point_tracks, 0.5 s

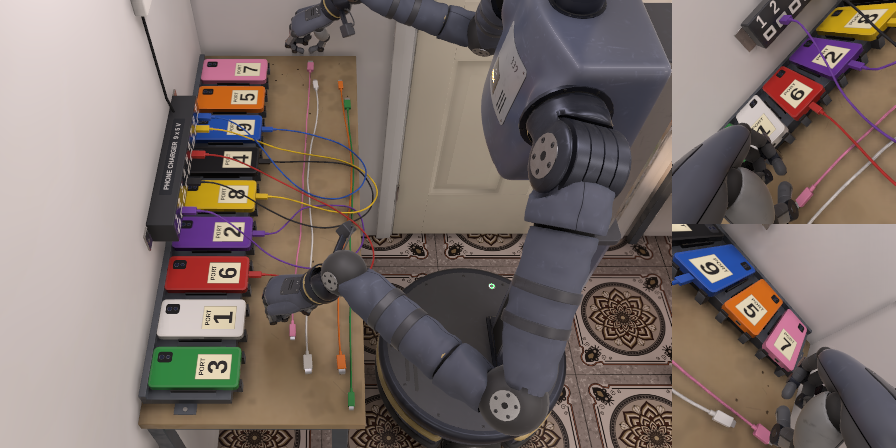R -72 -416 1592, -5 45 89, -100 1 -6, 1, tips 17 35 106, 18 59 108, 7 43 74, -10 40 66, -21 39 59. L -84 160 1209, 1 58 81, 97 18 -14, 1, tips 17 -35 106, 19 -59 108, 6 -43 74, -10 -41 66, -21 -39 59. Base. Camera 1144, 0 -58 -82
0: (305.8, 15.7, 1.485)
1: (309.8, 51.7, 1.593)
2: (301.1, 51.7, 1.591)
3: (0.017, 0.035, 0.106)
4: (0.018, 0.059, 0.108)
5: (0.007, 0.043, 0.074)
6: (-0.010, 0.040, 0.066)
7: (-0.021, 0.039, 0.059)
10: (284.9, 276.0, 1.112)
11: (294.8, 310.8, 1.208)
12: (283.9, 308.5, 1.211)
13: (0.017, -0.035, 0.106)
14: (0.019, -0.059, 0.108)
15: (0.006, -0.043, 0.074)
16: (-0.010, -0.041, 0.066)
17: (-0.021, -0.039, 0.059)
base: (0.000, 0.000, 0.000)

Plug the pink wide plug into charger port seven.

0: (305.7, 11.6, 1.501)
1: (311.9, 47.3, 1.609)
2: (303.3, 47.2, 1.609)
5: (0.006, 0.043, 0.074)
10: (288.4, 290.2, 1.119)
11: (297.6, 322.1, 1.217)
12: (286.4, 321.7, 1.217)
13: (0.017, -0.035, 0.107)
15: (0.006, -0.044, 0.074)
17: (-0.022, -0.039, 0.059)
